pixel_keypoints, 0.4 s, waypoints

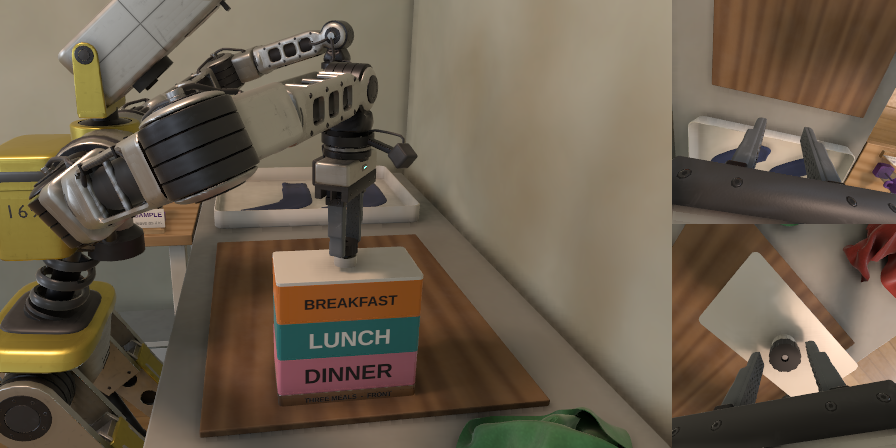R 13 23 806, -1 94 33, -38 30 -88, 52. L 0 -212 1320, -1 94 33, -99 4 -15, 42. Base. Camera 1310, 2 -94 -34

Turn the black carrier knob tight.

R511309466518434469500454466 L500280500 B500500500
